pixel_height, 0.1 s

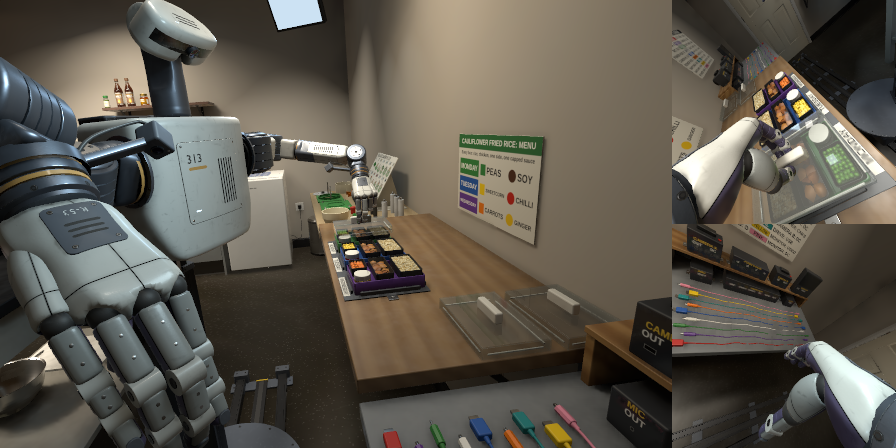R -141 170 214, 0 100 0, 83 0 -55, 96, tips 15 -12 123, 21 106 124, 4 106 125, -13 107 122, -28 104 102. L 63 303 1134, 0 100 -2, -11 2 99, 11, tips 15 -33 124, 24 -59 125, 7 -59 125, -10 -43 56, -22 -41 51. Base. Camera 400, -2 27 96, 100 7 0

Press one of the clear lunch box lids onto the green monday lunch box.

R157381231 L360220089501498502489t502483494i499509497m499506497r500500500l500500500
